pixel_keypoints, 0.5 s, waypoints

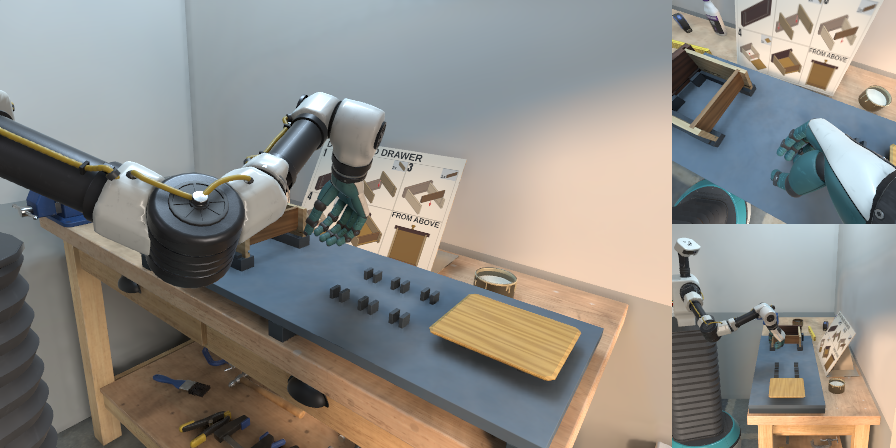R -36 11 837, -59 77 23, 51 15 85, 21, tips 15 29 125, 21 65 126, 4 65 125, -12 66 122, -28 68 109. Base. Camera 462, 4 -94 -32

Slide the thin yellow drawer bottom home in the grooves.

R556481424493528459508546444t500500500i500500500m500499500r500500500l500499500 B500500500
